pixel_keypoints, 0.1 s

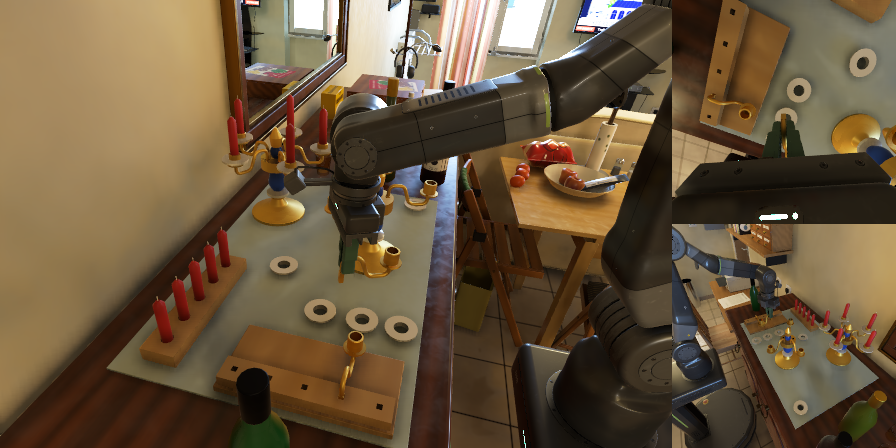R 17 62 669, -7 84 54, -23 -54 81, 7. Base. Camera 563, 4 -84 -54

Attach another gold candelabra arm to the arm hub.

R524432531518535534518525526 B500500500
